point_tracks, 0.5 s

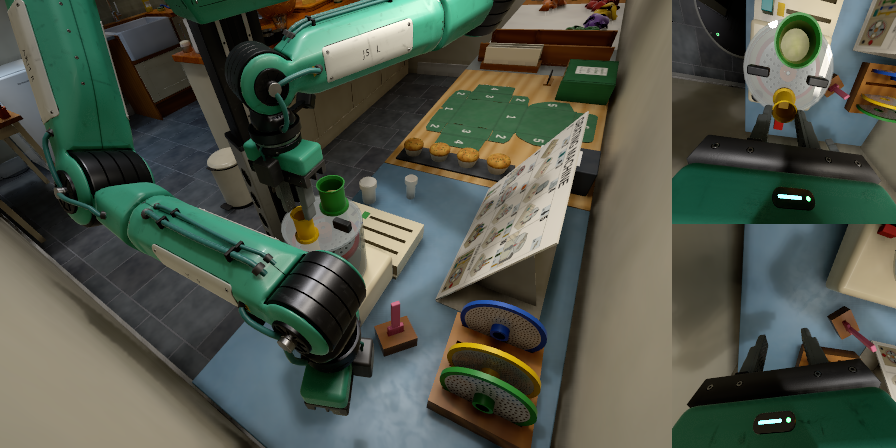R 10 219 434, 13 71 69, 17 -70 69, 50. L -62 -27 524, 14 71 69, 82 31 -48, 34. Base. Camera 628, -13 -71 -69
0: (330.1, 343.0, 0.351)
1: (338.2, 410.9, 0.409)
2: (346.2, 357.1, 0.458)
10: (278.9, 142.4, 0.441)
11: (310.6, 211.2, 0.511)
12: (285.6, 201.9, 0.537)
base: (0.000, 0.000, 0.000)

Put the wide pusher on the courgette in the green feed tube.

0: (330.5, 342.9, 0.351)
1: (338.4, 410.9, 0.409)
2: (346.4, 357.1, 0.458)
10: (295.3, 114.7, 0.446)
11: (323.9, 187.1, 0.515)
12: (298.9, 178.5, 0.542)
